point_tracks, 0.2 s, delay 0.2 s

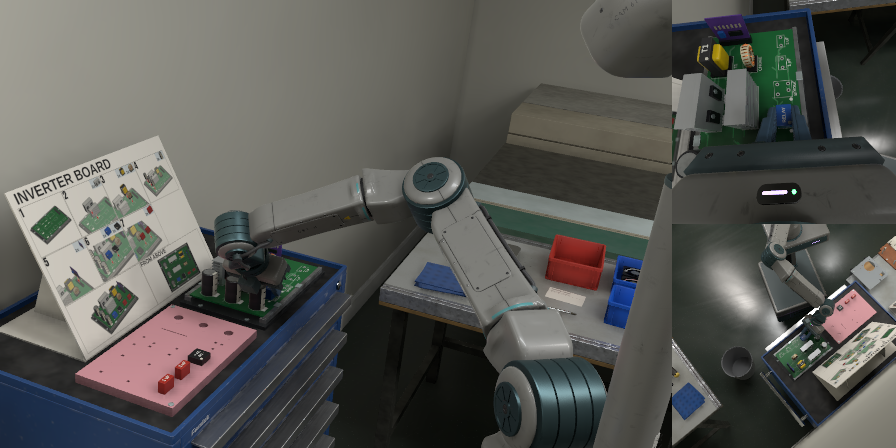R -128 123 1519, 19 46 87, 92 23 -32, 20. Camera 723, 9 -92 -38
0: (251.8, 260.5, 1.415)
1: (260.0, 284.0, 1.525)
2: (278.3, 289.2, 1.512)

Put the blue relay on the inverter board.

0: (251.8, 261.2, 1.415)
1: (256.5, 283.5, 1.528)
2: (281.7, 290.7, 1.510)
